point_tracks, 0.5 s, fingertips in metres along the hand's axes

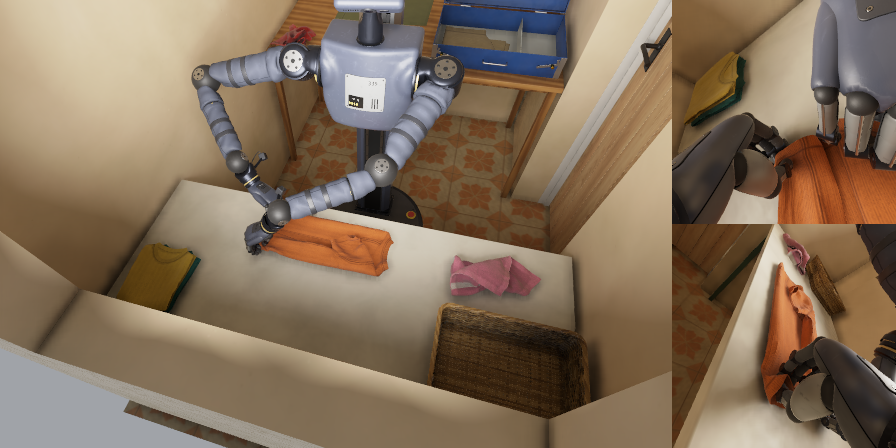R -209 -28 1362, 8 79 61, 85 27 -45, 0, tips 17 46 119, 21 60 124, 4 58 123, -12 58 122, -28 60 109. L -237 65 1301, 12 56 82, 99 -1 -14, 0, tips 16 -47 119, 21 -60 124, 4 -59 123, -12 -59 122, -28 -61 109. Base. Camera 1110, -6 -56 -82
0: (268.2, 185.5, 1.289)
1: (272.2, 214.1, 1.367)
2: (276.8, 215.6, 1.358)
3 thumb: (0.017, 0.046, 0.119)
4 index: (0.021, 0.060, 0.124)
5 middle: (0.004, 0.058, 0.123)
6 ring: (-0.012, 0.058, 0.122)
7 little: (-0.028, 0.060, 0.109)
10: (252.4, 222.3, 1.203)
11: (266.0, 242.8, 1.300)
12: (260.1, 242.8, 1.302)
13 thumb: (0.016, -0.047, 0.119)
14 index: (0.021, -0.060, 0.124)
15 middle: (0.004, -0.059, 0.123)
16 ring: (-0.012, -0.059, 0.122)
17 little: (-0.028, -0.061, 0.109)
base: (0.000, 0.000, 0.000)

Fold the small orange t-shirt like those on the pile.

0: (268.4, 185.8, 1.291)
1: (272.8, 214.5, 1.368)
2: (277.3, 215.9, 1.359)
3 thumb: (0.019, 0.064, 0.110)
4 index: (0.020, 0.043, 0.118)
5 middle: (0.005, 0.052, 0.121)
6 ring: (-0.012, 0.054, 0.122)
7 little: (-0.028, 0.056, 0.109)
10: (252.8, 222.6, 1.204)
11: (266.4, 243.0, 1.301)
12: (260.6, 243.0, 1.303)
13 thumb: (0.018, -0.065, 0.110)
14 index: (0.020, -0.043, 0.119)
15 middle: (0.005, -0.052, 0.122)
16 ring: (-0.012, -0.056, 0.122)
17 little: (-0.028, -0.057, 0.109)
